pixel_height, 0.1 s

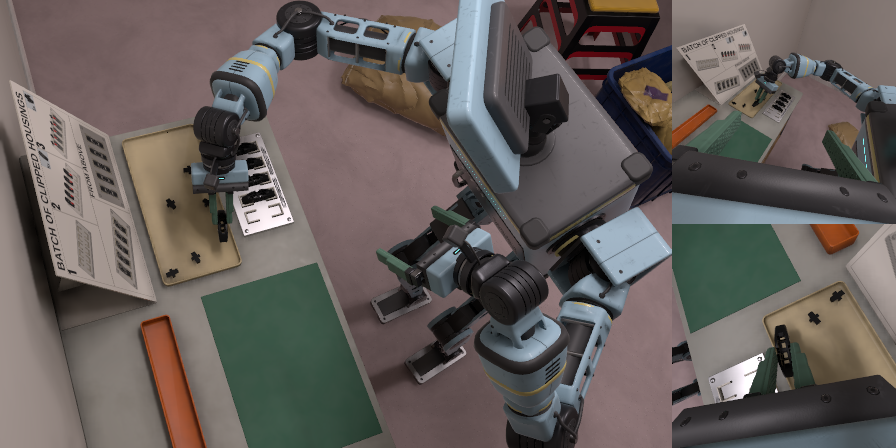R -53 1436 706, 7 85 -51, -99 0 -14, 19. L 258 1056 507, -54 54 64, 76 -2 66, 110. Base. Camera 1515, 12 89 44, 99 -13 0

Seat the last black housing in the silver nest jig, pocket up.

R229213082501524500490 L411234458 B500500500
